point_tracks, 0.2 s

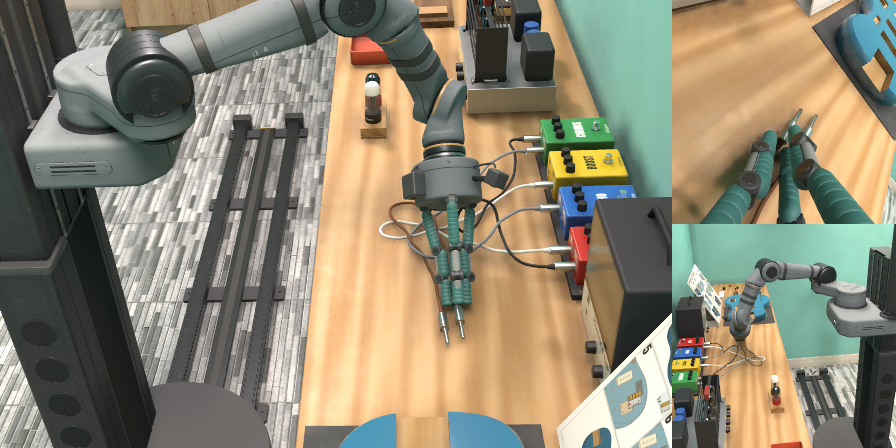R 177 105 1293, 6 98 -18, -3 -18 -98, 16. Base. Camera 884, -6 -80 -59
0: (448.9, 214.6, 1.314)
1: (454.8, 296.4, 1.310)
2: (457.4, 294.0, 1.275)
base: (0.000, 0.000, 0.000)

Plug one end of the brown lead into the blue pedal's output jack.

0: (448.8, 215.3, 1.316)
1: (455.2, 296.4, 1.305)
2: (456.6, 295.1, 1.285)
